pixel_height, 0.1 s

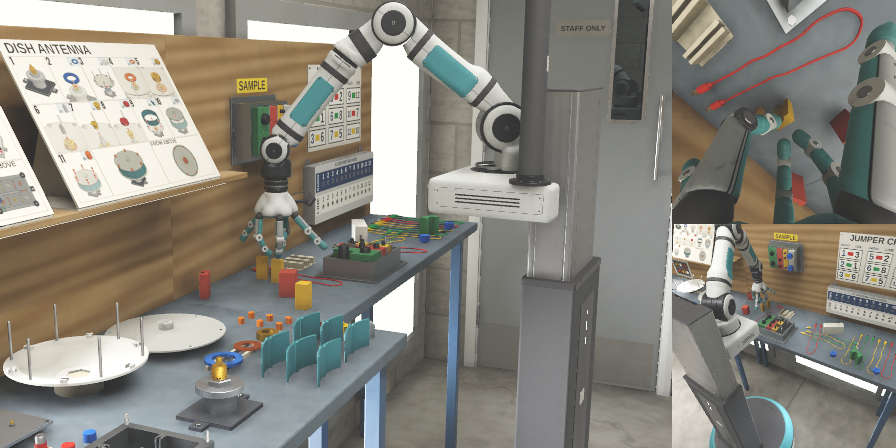R -145 457 2005, 0 100 0, -38 0 -93, 22, tips 0 -19 146, 111 -36 131, 11 15 147, -11 15 146, -113 -37 129. Base. Camera 540, 0 19 98, 100 0 0

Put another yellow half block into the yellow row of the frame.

R276251079499499500499t500500500i502500498m500500499r500500500l500500500 B500500500
